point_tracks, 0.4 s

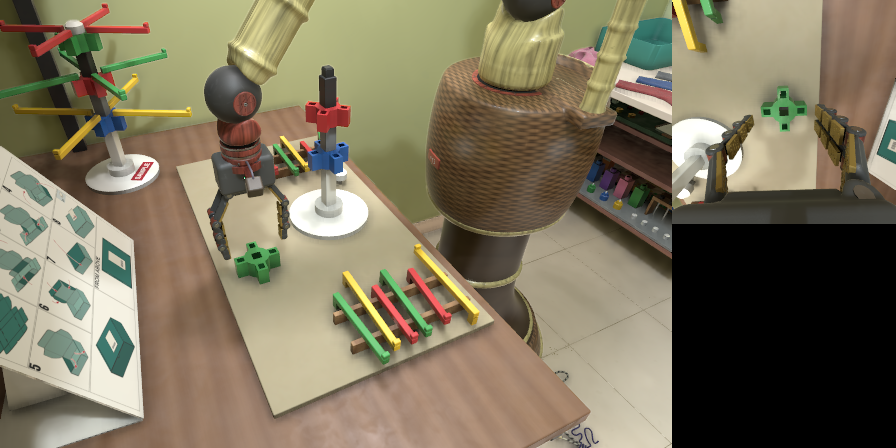R -151 27 845, 0 78 62, -91 25 -32, 98. Base. Camera 634, 0 -78 -62
0: (245.2, 183.4, 0.770)
1: (283.4, 229.6, 0.864)
2: (221.3, 246.3, 0.827)
base: (0.000, 0.000, 0.000)

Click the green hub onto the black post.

0: (245.9, 187.1, 0.773)
1: (283.9, 232.8, 0.867)
2: (222.0, 249.6, 0.829)
